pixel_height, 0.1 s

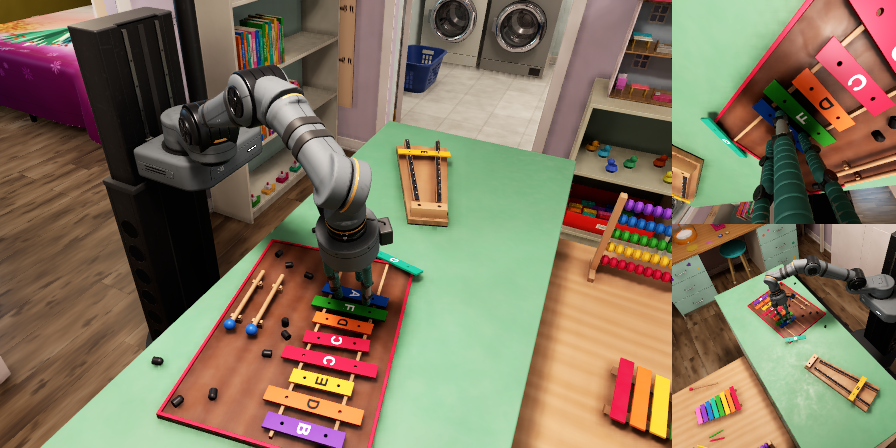R 46 626 669, 11 95 30, -31 31 -90, 47. Base. Camera 665, 1 58 81, 100 -2 0

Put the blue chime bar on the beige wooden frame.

R353290036498500501501
